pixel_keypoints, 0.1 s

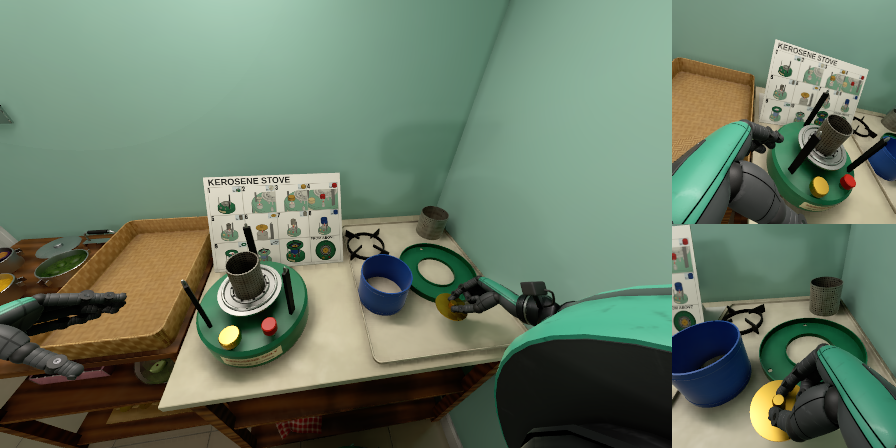R 296 195 557, -65 53 54, 16 -60 78, 5, tips 15 32 125, 16 59 126, 7 44 69, -10 41 61, -22 40 55. L -357 158 334, 77 37 52, 29 51 -81, 96, tips 15 12 123, 21 -106 124, 4 -106 125, -13 -107 122, -28 -104 102. Base. Head -23 35. Camera 580, 2 -79 -61

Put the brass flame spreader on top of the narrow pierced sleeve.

R654554502606594496605585486t500504499i500495499m500500500r500500500l501500501 L138637502 B500500500
